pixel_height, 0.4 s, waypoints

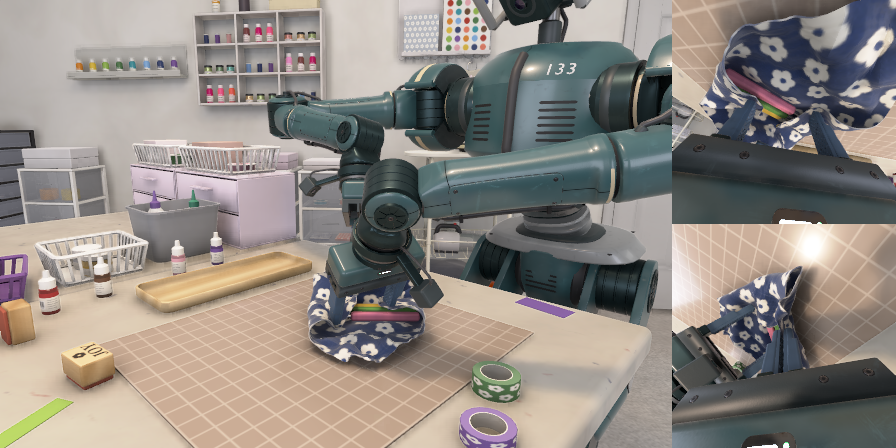R 33 205 650, -3 92 -39, 7 39 92, 2. L 37 242 588, -11 83 55, -93 11 -35, 72. Base. Camera 271, 0 21 98, 100 1 0

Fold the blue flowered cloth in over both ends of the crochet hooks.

R358286047483500501501 L362306029 B500500500
